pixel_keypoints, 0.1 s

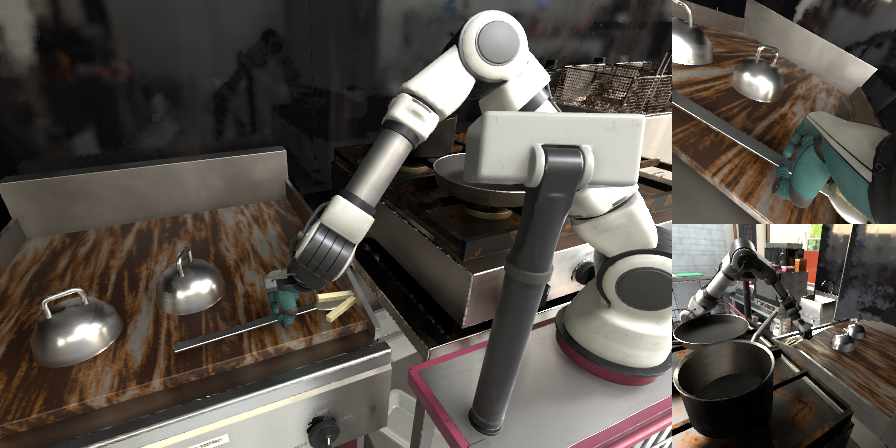R -111 184 708, -12 91 40, -49 -41 77, 6, tips 18 32 107, 18 60 108, 6 45 63, -10 43 56. Camera 497, -1 -89 -46

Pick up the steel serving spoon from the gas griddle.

R448558509447642509443633503t500510494i502489494m500500500r500500500
